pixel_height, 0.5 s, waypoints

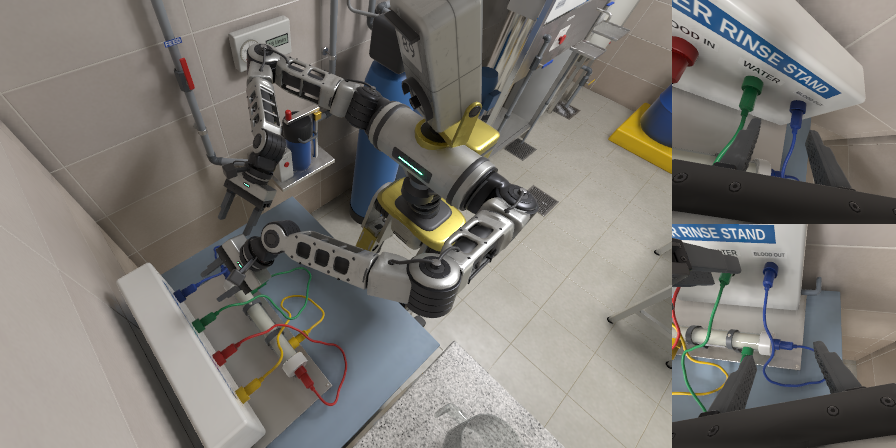R -223 691 484, -43 72 -54, -84 -11 53, 67. L -237 692 319, -73 65 -19, -58 -45 68, 53. Base. Camera 911, 3 82 58, 100 -4 0

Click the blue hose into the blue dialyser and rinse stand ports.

R240220260486529497510 L266299242477498487511 B500500500
